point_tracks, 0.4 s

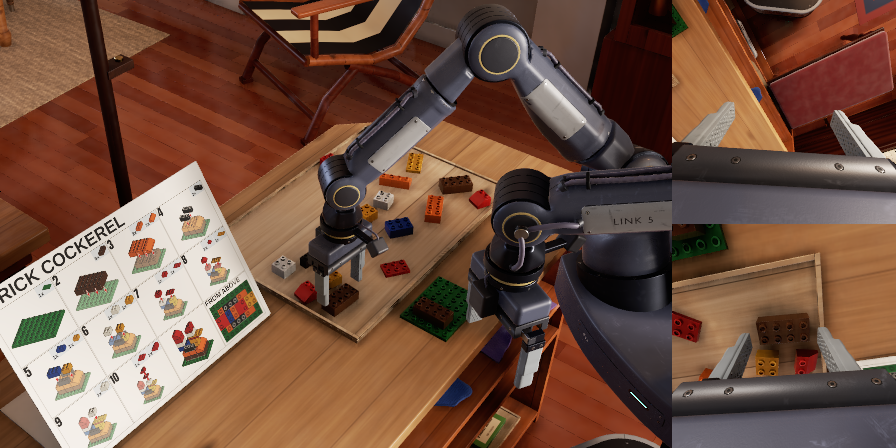R 7 107 1495, -1 77 63, -68 46 -57, 75. L 208 154 1099, -1 77 64, 38 59 -71, 110. Base. Camera 1084, 1 -77 -64
0: (339.9, 231.5, 1.418)
1: (357.1, 271.1, 1.521)
2: (320.0, 298.2, 1.468)
10: (510.2, 274.3, 1.023)
11: (524.8, 379.7, 1.053)
12: (472.2, 309.6, 1.146)
base: (0.000, 0.000, 0.000)

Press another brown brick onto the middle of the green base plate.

0: (340.5, 235.9, 1.425)
1: (357.5, 275.1, 1.528)
2: (320.6, 302.2, 1.474)
10: (510.2, 274.6, 1.023)
11: (524.7, 380.0, 1.053)
12: (472.2, 309.8, 1.146)
